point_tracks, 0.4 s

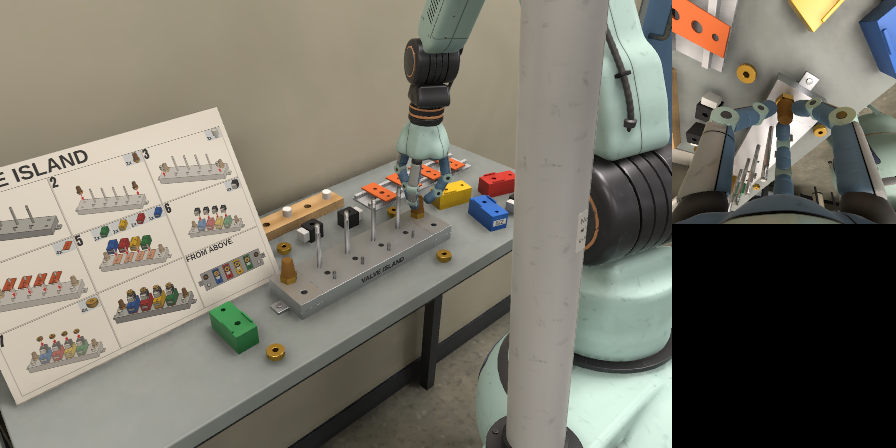R 152 -50 1032, -1 86 50, 62 40 -67, 21, tips 0 -18 146, 16 10 145, -17 8 147. Base. Camera 586, -3 -84 -54
0: (422.8, 135.5, 0.971)
1: (408.9, 192.3, 1.046)
2: (425.1, 200.5, 1.018)
3: (0.000, -0.018, 0.146)
4: (0.016, 0.010, 0.145)
5: (-0.017, 0.008, 0.147)
base: (0.000, 0.000, 0.000)

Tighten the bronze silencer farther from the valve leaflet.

0: (423.3, 128.8, 0.964)
1: (405.1, 188.3, 1.032)
2: (429.6, 192.6, 1.018)
3: (0.000, -0.022, 0.146)
4: (0.018, 0.011, 0.146)
5: (-0.018, 0.010, 0.147)
